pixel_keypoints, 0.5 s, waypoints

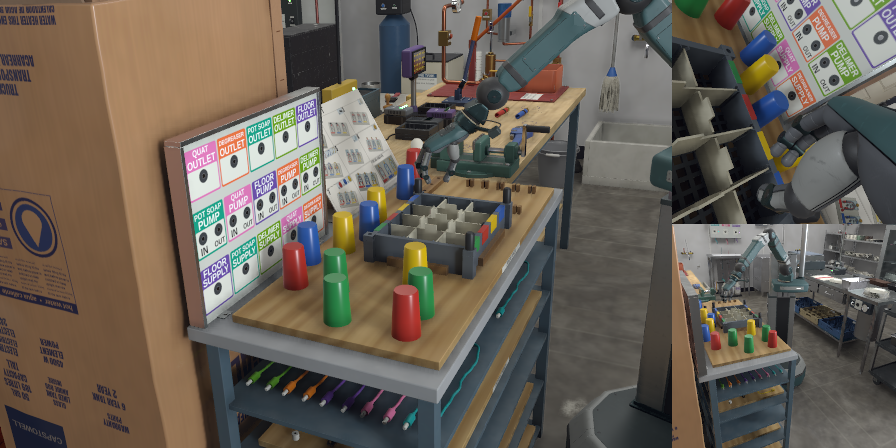R 246 -114 1682, -2 87 49, -100 1 -6, 30, tips 15 24 124, 24 69 125, 7 69 125. Base. Camera 689, -5 -93 -37

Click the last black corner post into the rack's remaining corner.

R586355591589409602574410601t500500500i500500500m500500500 B500500500
